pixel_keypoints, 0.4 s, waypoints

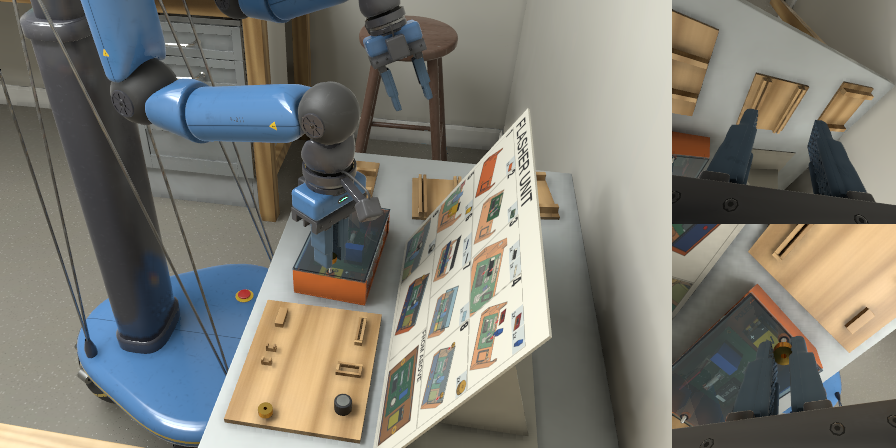R -9 41 932, 0 79 62, -71 43 -55, 16. L 134 -224 1158, 35 86 36, 94 -35 -7, 46. Base. Camera 695, 0 -79 -62

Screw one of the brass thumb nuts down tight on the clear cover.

R493450509499547504488556513 L553212500 B500500500
